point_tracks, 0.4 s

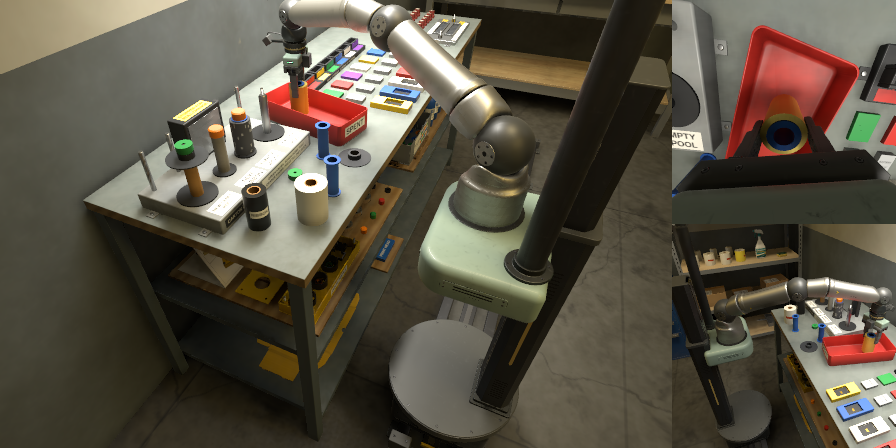R -119 -425 1359, 2 75 67, 22 -65 72, 57. Base. Camera 1546, -1 -74 -67
0: (294.4, 49.8, 1.279)
1: (293.9, 93.6, 1.331)
2: (300.8, 83.3, 1.387)
base: (0.000, 0.000, 0.000)

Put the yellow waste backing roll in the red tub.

0: (294.7, 54.0, 1.287)
1: (294.3, 97.1, 1.341)
2: (300.8, 87.2, 1.394)
